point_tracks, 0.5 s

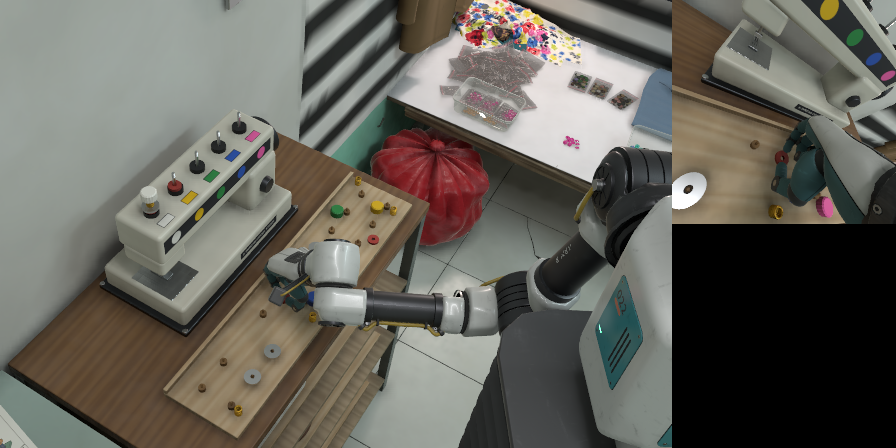R -93 134 1451, -7 66 75, -64 -61 47, 8, tips 18 30 107, 18 62 108, 7 44 67, -10 40 59, -21 40 54. Base. Camera 1207, 7 -66 -75
0: (285.7, 255.3, 1.362)
1: (288.4, 301.9, 1.445)
2: (279.2, 291.9, 1.458)
3: (0.018, 0.030, 0.107)
4: (0.018, 0.062, 0.108)
5: (0.007, 0.044, 0.067)
6: (-0.010, 0.040, 0.059)
7: (-0.021, 0.040, 0.054)
base: (0.000, 0.000, 0.000)

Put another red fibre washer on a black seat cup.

0: (280.9, 204.8, 1.287)
1: (283.0, 255.4, 1.372)
2: (275.2, 248.7, 1.380)
3: (0.018, 0.033, 0.105)
4: (0.019, 0.058, 0.106)
5: (0.007, 0.045, 0.065)
6: (-0.010, 0.043, 0.057)
7: (-0.022, 0.042, 0.052)
